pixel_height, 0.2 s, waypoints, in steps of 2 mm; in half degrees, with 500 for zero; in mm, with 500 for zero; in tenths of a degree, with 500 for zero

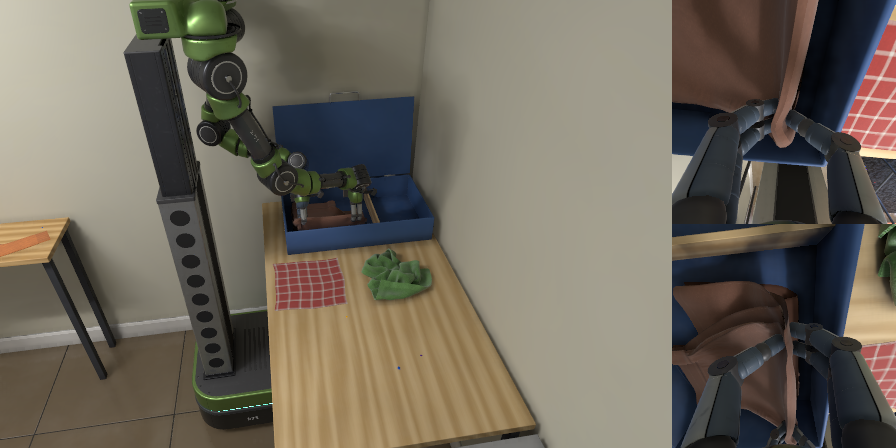R 61 1073 1529, 0 100 2, 16 1 -99, 2, tips 0 -7 141, 12 12 145, -12 12 145. L -141 1073 1502, 0 100 2, 16 2 -99, 2, tips 0 8 142, 12 -11 146, -12 -10 145. Base. Camera 1963, -1 59 81, 100 1 0

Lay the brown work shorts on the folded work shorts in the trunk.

R354217444499500500498t500515492i500483492m500484492 L302221444499500500498t500484491i500517492m500517492 B500500500
